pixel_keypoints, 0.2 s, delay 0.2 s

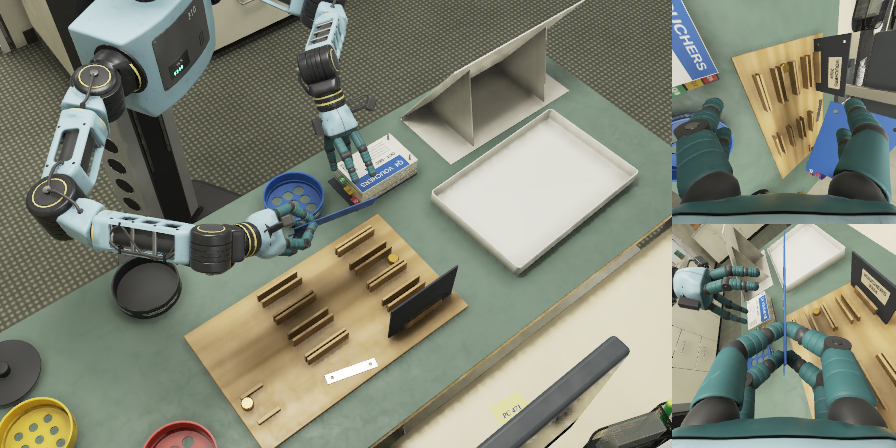R -60 3 1295, 64 -16 75, 36 92 -11, 0, tips 19 -4 130, 19 7 130, -19 6 130, -19 -5 130. L 33 -114 1439, 30 89 33, 30 24 -92, 112, tips 19 70 129, 19 -70 129, -19 -70 129, -19 70 129. Base. Camera 1297, 0 -58 -81

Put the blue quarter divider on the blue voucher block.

R420518500465493500469507500t500526483i500462469m500462468r500536470 L472355468496433430493447438t500499500i500500500m500500501r500500501 B500500500
